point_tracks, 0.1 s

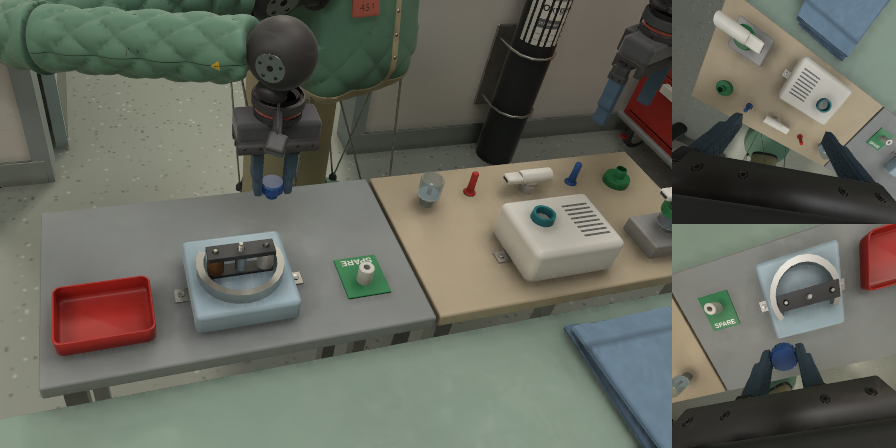R -91 -56 928, -12 72 68, -96 10 -28, 32. L 445 -182 1001, -12 72 69, -79 34 -50, 110. Camera 752, 12 -72 -68
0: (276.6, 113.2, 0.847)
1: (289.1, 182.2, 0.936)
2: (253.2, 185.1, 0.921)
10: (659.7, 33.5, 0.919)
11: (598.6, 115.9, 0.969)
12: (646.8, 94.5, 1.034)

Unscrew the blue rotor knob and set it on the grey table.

0: (292.7, 106.8, 0.890)
1: (293.2, 174.7, 0.973)
2: (279.9, 173.6, 0.971)
10: (659.6, 33.5, 0.919)
11: (598.5, 115.9, 0.969)
12: (646.7, 94.6, 1.034)
